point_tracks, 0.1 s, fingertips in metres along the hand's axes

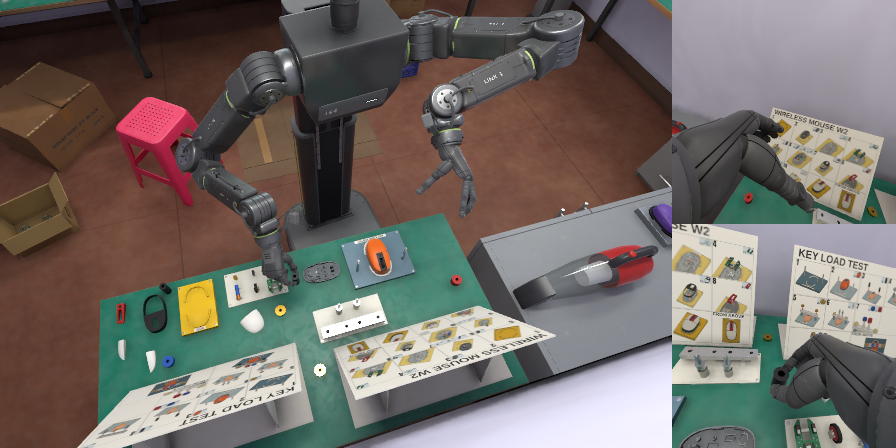R -106 137 967, 48 51 71, -17 85 -50, 5, tips 13 28 104, 13 53 105, 6 38 53, -9 35 47, -18 35 43. L 220 -47 788, -42 87 26, -81 -49 33, 81, tips 13 10 103, 18 -89 104, 3 -89 105, -11 -90 102, -24 -88 86. Base. Camera 1028, 0 -50 -87
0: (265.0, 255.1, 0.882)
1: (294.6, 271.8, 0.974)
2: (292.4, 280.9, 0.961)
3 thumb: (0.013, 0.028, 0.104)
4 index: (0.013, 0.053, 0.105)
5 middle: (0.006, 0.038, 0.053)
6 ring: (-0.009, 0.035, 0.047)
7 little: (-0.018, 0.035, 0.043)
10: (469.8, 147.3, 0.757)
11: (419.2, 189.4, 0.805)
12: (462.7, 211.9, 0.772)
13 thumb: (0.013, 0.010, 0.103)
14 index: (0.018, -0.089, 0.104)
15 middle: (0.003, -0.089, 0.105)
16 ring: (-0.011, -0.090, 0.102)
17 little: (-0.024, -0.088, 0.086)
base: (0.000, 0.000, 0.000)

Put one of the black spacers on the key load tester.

0: (289.2, 247.9, 0.885)
1: (316.6, 263.7, 0.979)
2: (316.0, 270.8, 0.969)
3 thumb: (0.014, 0.043, 0.098)
4 index: (0.016, 0.037, 0.099)
5 middle: (0.006, 0.037, 0.053)
6 ring: (-0.008, 0.035, 0.047)
10: (469.8, 147.3, 0.757)
11: (419.2, 189.4, 0.805)
12: (462.6, 211.9, 0.772)
